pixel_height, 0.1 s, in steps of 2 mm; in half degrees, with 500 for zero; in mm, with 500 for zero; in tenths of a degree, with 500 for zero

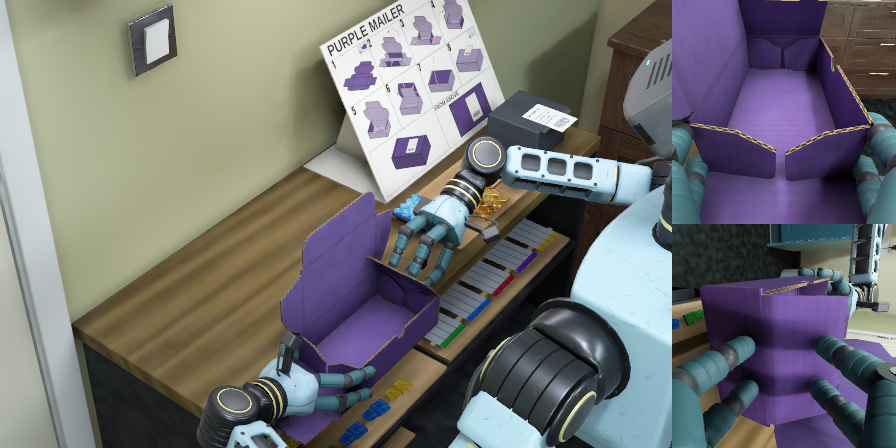R 118 1006 1200, -55 45 -70, -28 -89 -36, 41, tips 18 -28 131, 19 29 131, -19 28 131, -19 -28 131. L -1 1049 1047, 59 30 75, 79 0 -62, 112, tips 18 61 131, 19 -67 130, -19 -66 131, -19 61 133. Base. Camera 1879, 0 61 80, 100 -1 0

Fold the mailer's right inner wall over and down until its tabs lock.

R407273436501500499497t500500500i500498499m500500500r500500500 L331364414500500499485t500481504i501530506m501533506r501468504 B500500500
